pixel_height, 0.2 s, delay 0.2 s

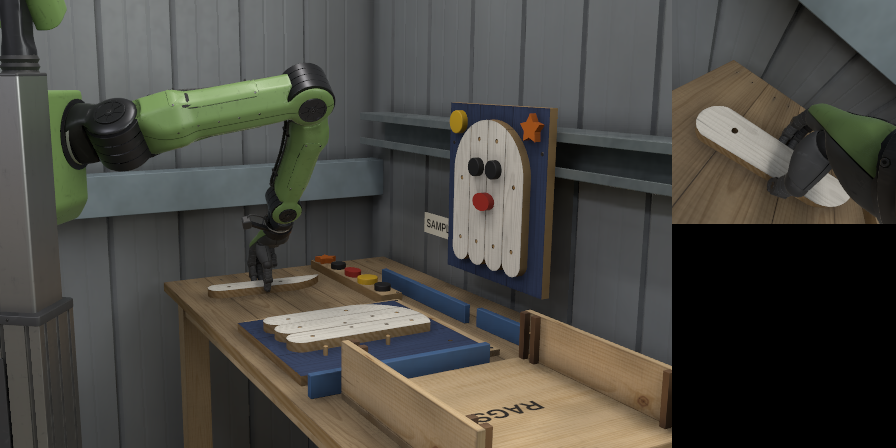R -166 465 1742, 0 100 0, -40 0 92, 49, tips 15 14 124, 24 78 125, 6 78 125, -10 40 60. Base. Camera 486, 0 19 98, 100 0 0

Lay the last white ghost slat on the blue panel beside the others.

R261262064500500500485t501509499i500495499m500496499r500501497 B500500500
